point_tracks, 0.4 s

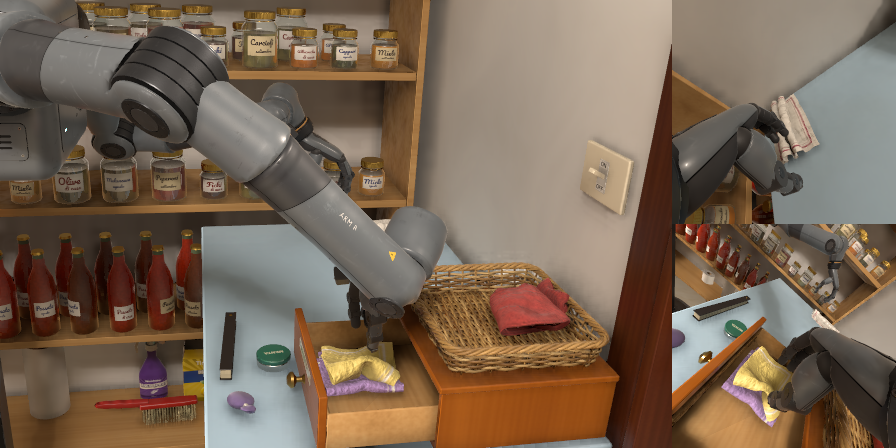R 46 155 1048, -4 91 42, -23 -42 88, 43, tips 17 17 124, 26 77 125, 6 77 125, -15 77 121. L -22 -73 1588, -4 93 35, -96 6 -28, 61, tips 16 -8 123, 27 -85 125, 6 -86 125, -16 -86 121. Base. Camera 630, 4 -93 -36
0: (371.8, 255.9, 0.998)
1: (372.4, 340.9, 1.020)
2: (360.8, 317.1, 1.076)
3: (0.017, 0.017, 0.124)
4: (0.026, 0.077, 0.125)
5: (0.006, 0.077, 0.125)
6: (-0.015, 0.077, 0.121)
10: (327.3, 137.0, 1.546)
11: (307.5, 190.9, 1.577)
12: (342.9, 189.0, 1.599)
13: (0.016, -0.008, 0.123)
14: (0.027, -0.085, 0.125)
15: (0.006, -0.086, 0.125)
16: (-0.016, -0.086, 0.121)
base: (0.000, 0.000, 0.000)

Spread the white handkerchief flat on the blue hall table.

0: (372.7, 246.1, 0.991)
1: (372.0, 330.5, 1.019)
2: (360.7, 305.4, 1.074)
4: (0.026, 0.076, 0.125)
5: (0.006, 0.076, 0.124)
6: (-0.015, 0.076, 0.121)
10: (328.0, 137.5, 1.546)
11: (307.7, 191.4, 1.577)
12: (344.1, 189.5, 1.600)
13: (0.016, -0.006, 0.123)
14: (0.027, -0.087, 0.125)
15: (0.006, -0.087, 0.125)
16: (-0.016, -0.088, 0.121)
